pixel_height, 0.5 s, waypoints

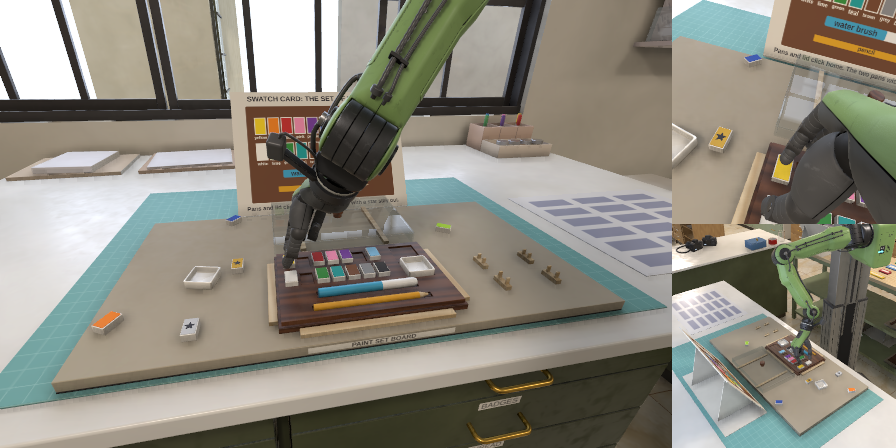R -69 262 438, -35 93 -13, -12 9 99, 21, tips 15 22 125, 15 72 126, 7 43 74, -10 40 66. Camera 337, 1 44 90, 100 -1 0

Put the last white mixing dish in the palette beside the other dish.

R216250075517511496513t500491500i500509500m500500500r500500499
